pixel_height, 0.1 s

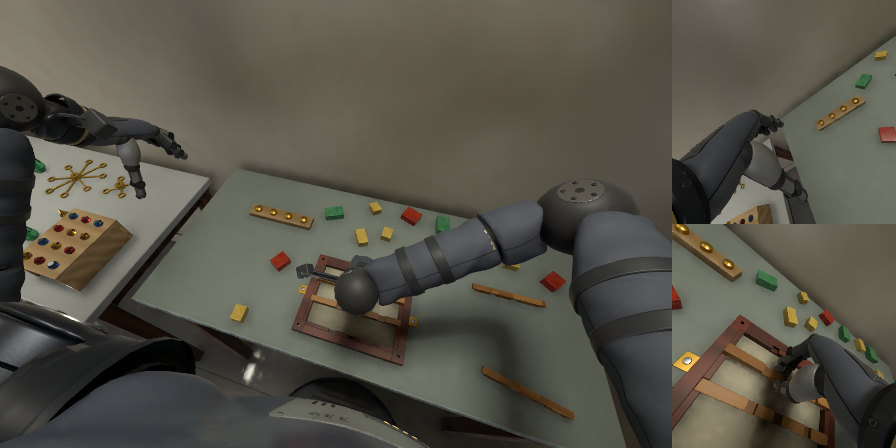R 47 601 265, -3 100 -3, 32 4 95, 9, tips 15 35 125, 24 58 126, 6 59 125, -10 41 57, -20 38 56. L -344 345 391, 0 100 0, -28 0 -96, 96, tips 15 12 123, 21 -106 124, 4 -106 125, -13 -107 122, -28 -104 102. Base. Camera 635, 0 80 60, 100 0 0

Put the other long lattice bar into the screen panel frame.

R353285030506500498491t503524491i498490496m499490495r500500500l501500500 L161171289 B500500500
